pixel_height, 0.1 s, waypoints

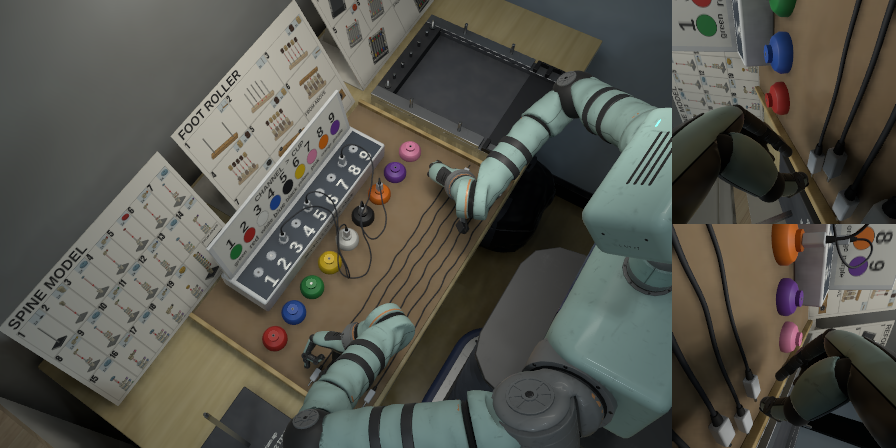R 189 1226 727, 37 73 57, -84 0 55, 12, tips 13 22 104, 13 57 106, 5 36 62. L -106 1226 289, -38 73 -56, 83 0 -56, 12, tips 13 -22 104, 13 -57 105, 5 -36 62. Base. Camera 1273, -5 90 44, 100 5 0

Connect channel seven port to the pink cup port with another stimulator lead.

R447175025503499498501t500500501i500500500m500500499 L314370025498502502500t500500500i500501500m500500500 B500500500
